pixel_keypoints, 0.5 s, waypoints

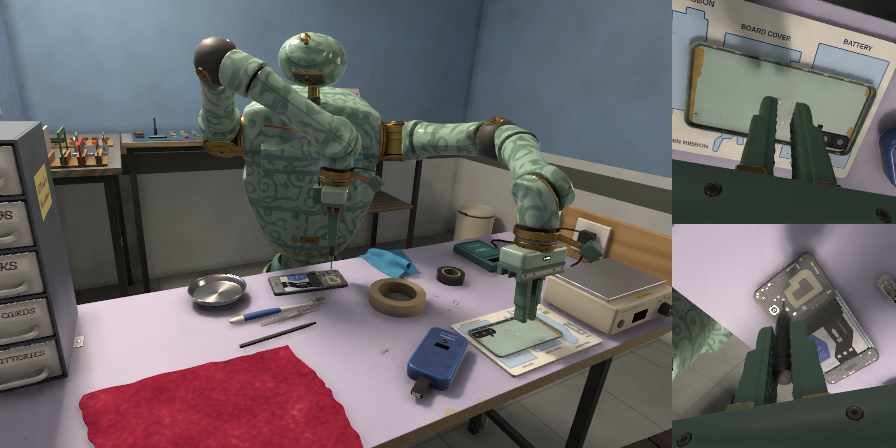R -7 31 869, -6 94 33, -9 32 -94, 11. L 326 154 698, -2 97 23, -88 9 -46, 12. Base. Camera 419, 5 -94 -34

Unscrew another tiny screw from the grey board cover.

R499441502496519495495524508 L696532500681634500693629500 B500500500
